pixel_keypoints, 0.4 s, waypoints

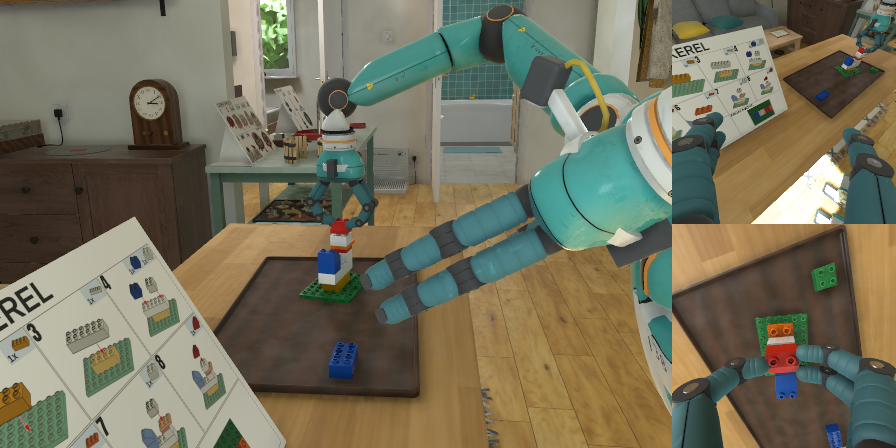R 11 5 1127, 4 96 27, 92 7 -38, 26, tips 0 -23 129, 12 20 131, -12 20 131. L 89 27 420, -54 41 74, 74 -18 64, 126, tips 0 75 145, 12 -74 147, -12 -74 147. Base. Camera 423, -3 -96 -27

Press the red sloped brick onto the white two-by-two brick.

R503415501498508499513510504t500514493i500488495m500487493
